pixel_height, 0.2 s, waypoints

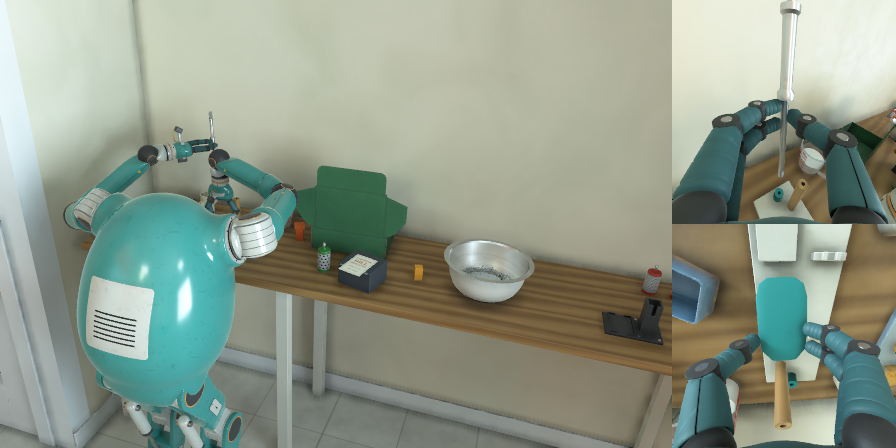R -374 944 1886, -3 100 9, -96 -5 26, 48, tips 0 -35 146, 12 28 146, -12 31 146. L -424 720 2033, 80 2 60, 59 -16 -79, 3, tips 0 11 145, 12 -9 146, -12 -9 146. Base. Camera 1027, 2 45 89, 100 -3 0

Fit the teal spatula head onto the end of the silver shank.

R223212110512486500485t500504500i500500500m500495499 L211144307500500500497t500489495i500509496m500509496 B500500500
